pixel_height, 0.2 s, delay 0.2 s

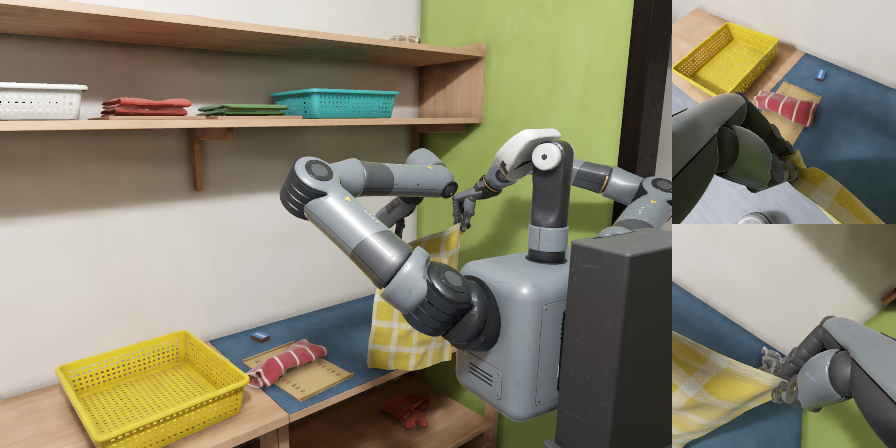R 354 288 1348, -9 98 15, -51 -17 84, 0, tips 15 42 124, 24 52 125, 6 51 126, -13 48 121. L 143 293 1195, 23 88 41, 96 -28 7, 0, tips 17 -39 125, 24 -51 125, 6 -50 126, -13 -47 121. Base. Camera 663, 0 20 98, 100 2 0

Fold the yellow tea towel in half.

R452225368500500500500t504519493i499488496m500494497r499500500 L384240363501500501500t502479492i499512495m500507496r499500500 B500500500
